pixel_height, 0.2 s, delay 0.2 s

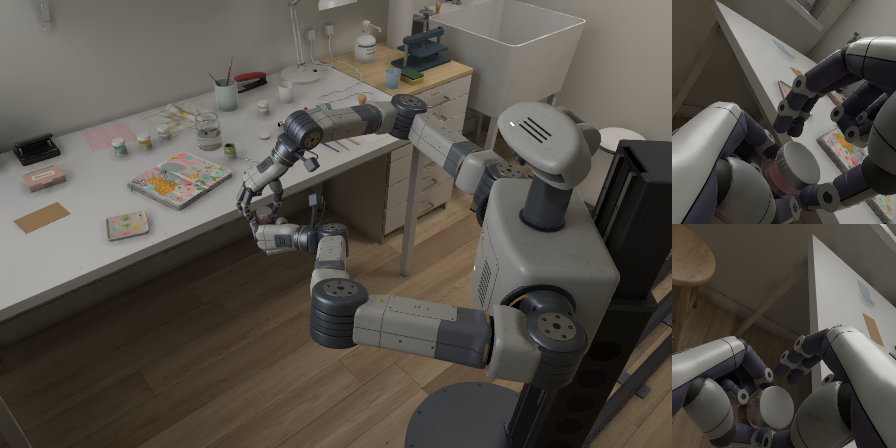R -171 778 1052, -8 100 2, -91 -6 -41, 49, tips 14 14 124, 23 78 125, 6 79 125, -10 41 66, -21 39 59. L -180 814 1065, -45 23 86, 89 0 46, 10, tips 11 -24 123, 17 -53 124, 6 -46 59, -10 -43 56, -22 -42 51. Base. Camera 886, 1 61 79, 100 -1 0

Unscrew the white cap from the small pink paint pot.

R260210108494587502499t500501500i500500500m500500500r500500500l500500500 L258218072500499500490t500472491i502514493m500501504r500500500l501501500
